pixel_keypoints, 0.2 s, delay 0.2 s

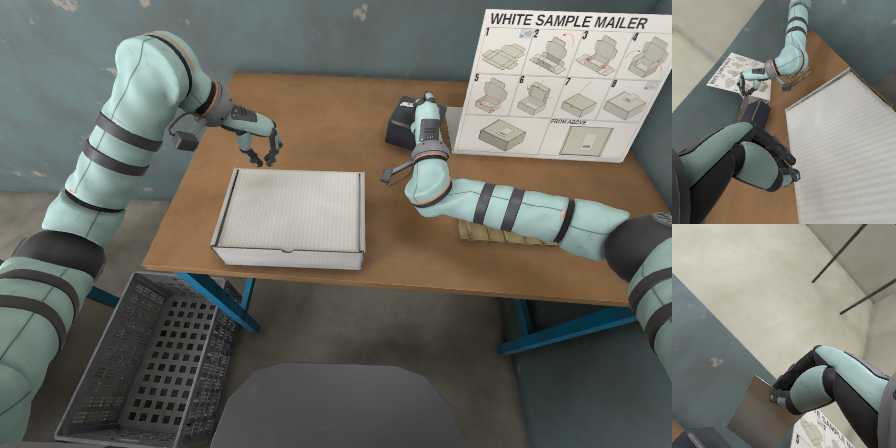R 169 -242 589, 5 -61 79, 1 -79 -62, 0, tips 13 34 104, 16 42 105, 3 42 105. L -132 -117 522, -4 54 84, -93 29 -23, 4, tips 13 -31 105, 18 -48 105, 4 -48 106. Base. Head 2 50. Camera 1336, 0 -53 -85

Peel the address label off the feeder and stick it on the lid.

R589357485576332486578317486t502512496i500490495m501496498 L415317500t500500500i500500500m500500500 B500500500
